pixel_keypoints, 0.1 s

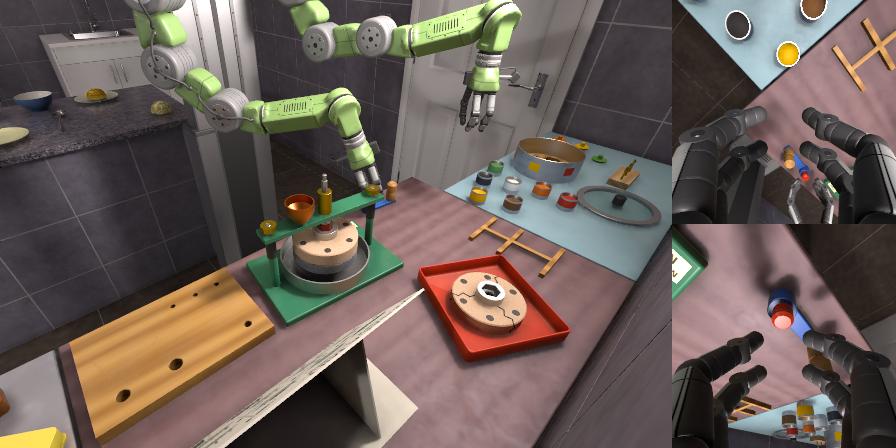R 109 -104 1000, 37 74 55, -1 -59 81, 35, tips 18 -26 147, 18 25 147, -18 26 147, -18 -26 147. L 381 -280 957, -1 81 59, -2 59 -81, 31, tips 18 24 147, 18 -24 147, -18 -24 147, -18 24 147. Base. Camera 590, 1 -80 -59

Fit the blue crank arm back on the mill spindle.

R522394502537455498535439505t500500500i500500500m500501500r500499500 L646281500t500500500i500500500m500500500r500500500 B500500500
